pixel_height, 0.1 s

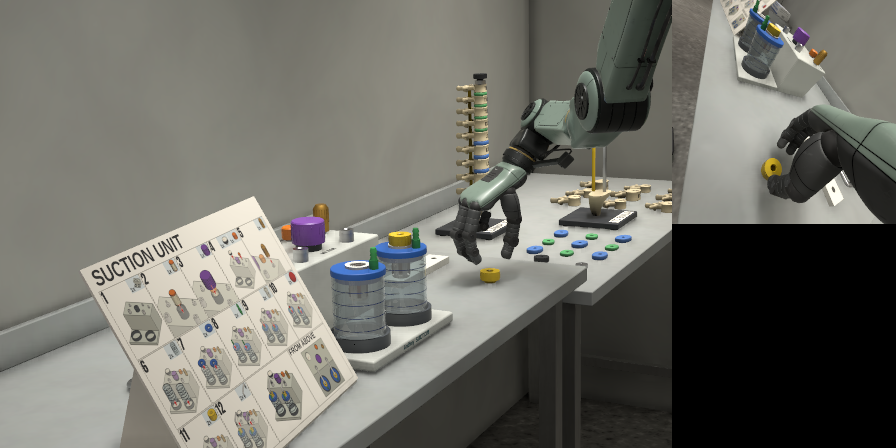R 262 510 2007, -1 100 -1, -94 -1 -33, 46, tips 20 23 148, 31 89 150, 8 89 150, -13 48 79. Base. Camera 568, -1 22 98, 100 4 0

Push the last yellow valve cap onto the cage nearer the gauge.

R489253054501500500501t500500500i500500500r500500500 B500500500
